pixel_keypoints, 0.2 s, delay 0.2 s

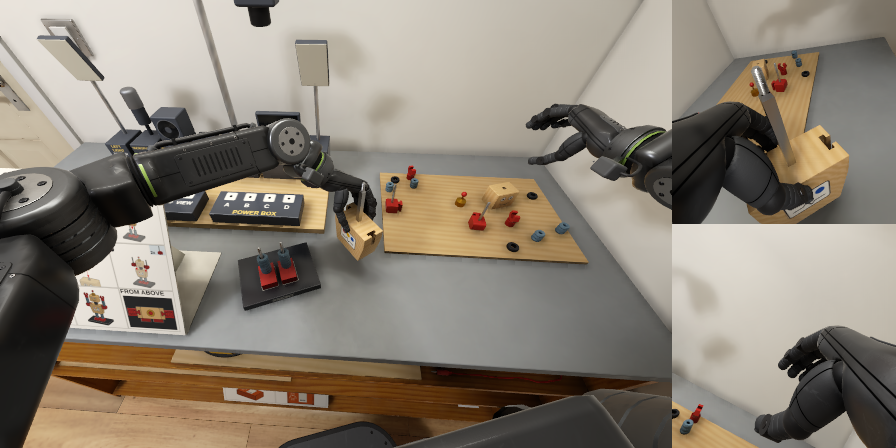R 341 -141 462, -31 6 95, 5 -100 8, 50, tips 12 8 104, 17 70 105, 3 70 105, -11 71 102, -23 73 92. L 43 -5 523, 21 88 43, -87 37 -33, 37, tips 15 -12 104, 17 -62 105, 3 -62 105, -11 -61 102, -23 -60 92. Base. Head -12 48. Camera 1352, 0 -67 -74

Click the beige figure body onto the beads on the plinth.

R789328500697408499697345500t500500500i500500500m500501500r500501500l500500500 L477382496493477509506459514t500457482i500525492m500512496r501506499l501502500 B500500500
